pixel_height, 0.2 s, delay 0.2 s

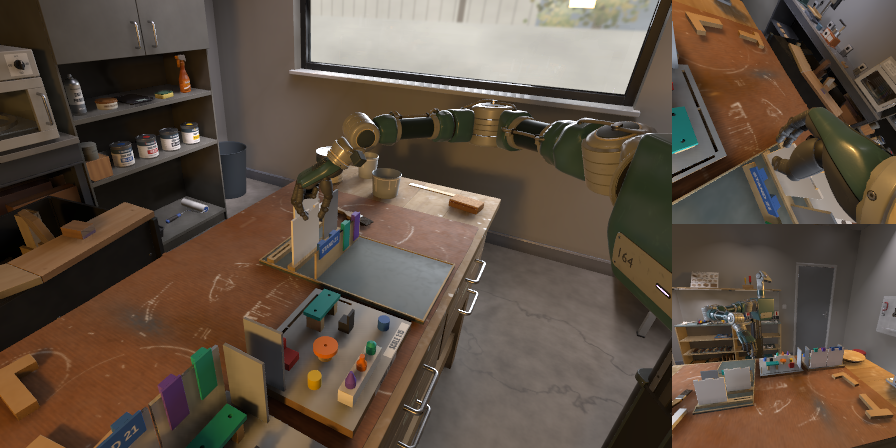R -44 450 861, -2 100 -1, -99 -2 -10, 21, tips 15 29 125, 24 65 125, 6 65 125, -10 40 66, -21 39 59. Base. Camera 656, 1 49 87, 100 -2 0

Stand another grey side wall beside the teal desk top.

R321196204500532499500t500500500i500500500l500500500 B500500500
